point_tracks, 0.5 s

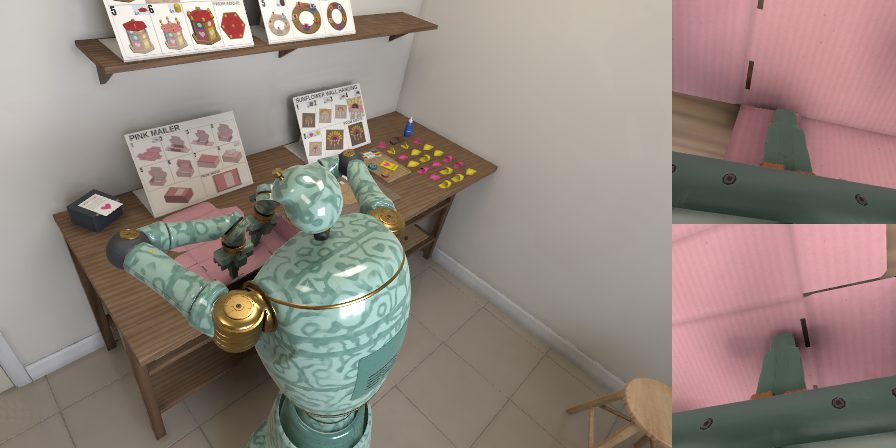R -286 64 1441, -34 73 59, 66 -26 71, 0. L -321 156 1290, -17 72 67, 69 -40 61, 0. Base. Camera 1819, 13 -76 -64
0: (261.3, 215.9, 1.370)
1: (251.1, 242.2, 1.434)
2: (255.7, 240.5, 1.448)
10: (232.8, 246.5, 1.209)
11: (235.3, 271.2, 1.296)
12: (230.0, 274.2, 1.284)
base: (0.000, 0.000, 0.000)

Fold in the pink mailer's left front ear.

0: (261.3, 216.8, 1.372)
1: (251.2, 243.0, 1.435)
2: (255.7, 241.3, 1.450)
10: (215.7, 244.6, 1.187)
11: (219.5, 269.9, 1.273)
12: (213.8, 273.0, 1.261)
